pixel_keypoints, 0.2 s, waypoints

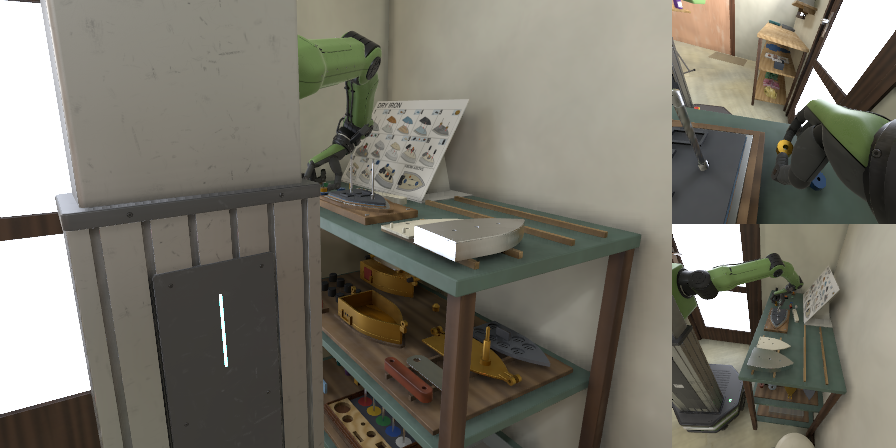R -36 -86 1192, 1 100 -4, -98 0 -19, 10, tips 18 29 107, 18 63 108, 6 45 65, -10 42 57. Base. Camera 1050, -1 -97 -26

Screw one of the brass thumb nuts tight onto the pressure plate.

R486371494489438493483437495t500502498i501495498m500500500r500500500 B500500500
